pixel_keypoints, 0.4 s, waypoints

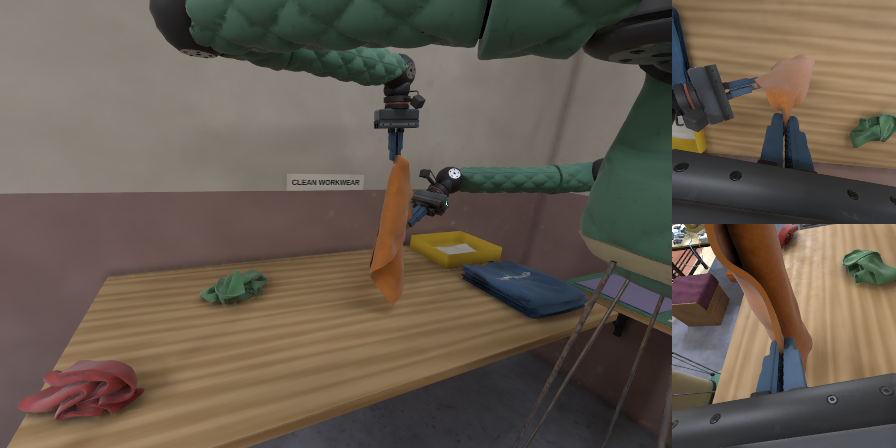R 227 -7 917, -69 65 -31, -59 -27 76, 3. L 163 -189 832, 2 96 29, -98 8 -20, 5. Base. Camera 531, 7 -96 -28

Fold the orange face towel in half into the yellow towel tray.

R600448498580489510576487502 L556331501552400501557400503 B500501500
